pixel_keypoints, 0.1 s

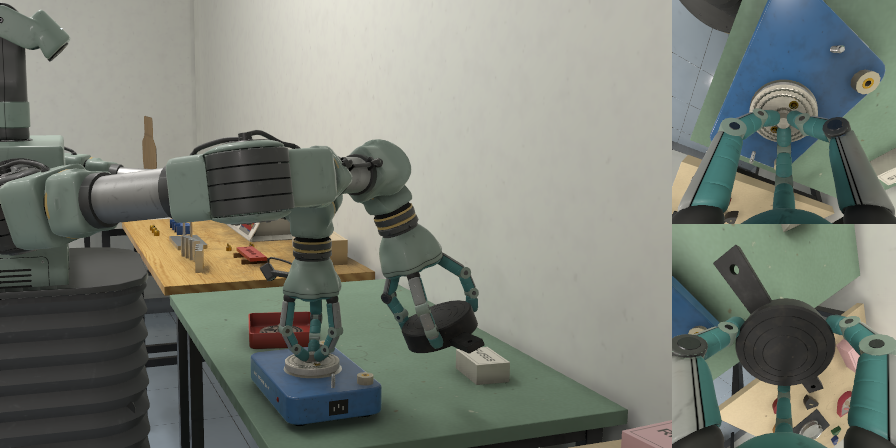R 147 143 1254, 37 91 20, 72 -15 -67, 100, tips 0 -56 147, 51 29 146, -51 29 147. L -37 199 1348, 0 99 16, 10 -16 98, 10, tips 0 13 146, 12 -7 146, -11 -6 146. Base. Camera 489, 0 -99 -16

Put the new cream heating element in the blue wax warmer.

R570533500571647496629640504t500528496i461479491m538480492 L476581501477689497475694505t500489494i482509489m515508491 B500500500
